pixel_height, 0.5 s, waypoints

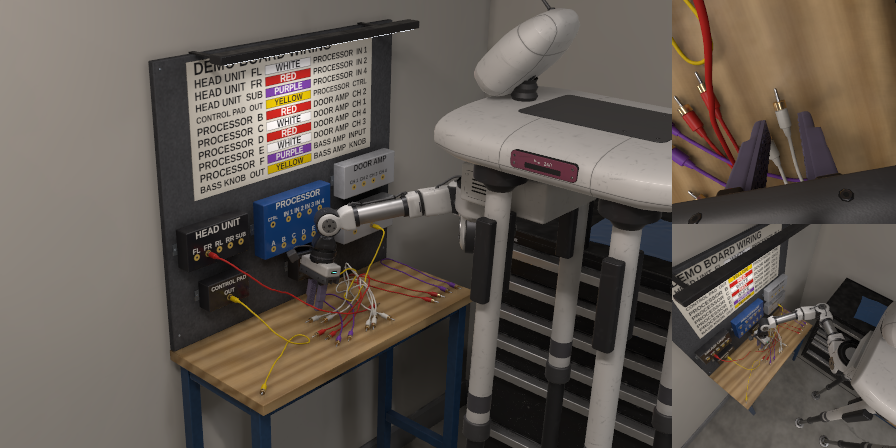R -54 1067 2080, -16 98 -13, -62 0 79, 26. Camera 1117, 0 38 93, 100 0 0

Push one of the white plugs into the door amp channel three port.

R314313018500497500495
